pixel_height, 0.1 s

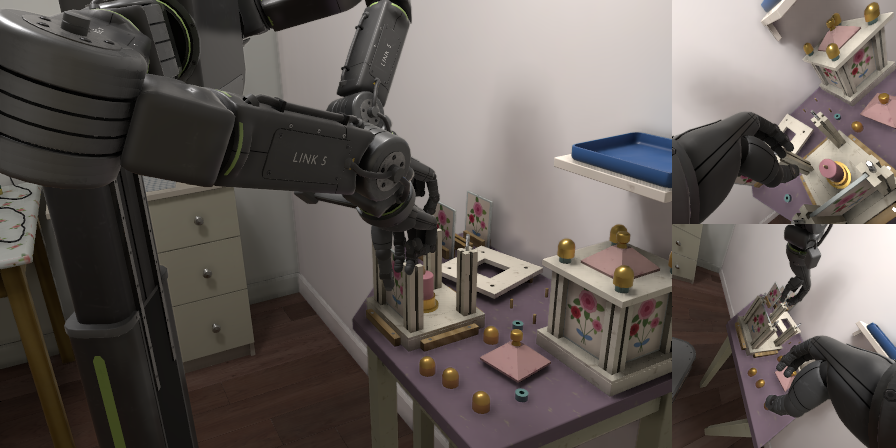R 55 335 656, 0 100 0, 48 -1 88, 33, tips 13 16 105, 20 62 105, 5 62 105, -8 34 56, -17 33 50. L 113 360 913, 1 100 1, -93 1 -37, 16, tips 13 -25 105, 20 -54 105, 5 -54 105, -8 -34 56, -18 -33 49. Base. Camera 555, -2 37 93, 100 6 0

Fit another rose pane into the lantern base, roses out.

R396272220500500500499t500500500i500500500m500500500r500500500l500500500 L435199199499499502501t500500500i500500500m500500500r500500499l500500500 B500500500
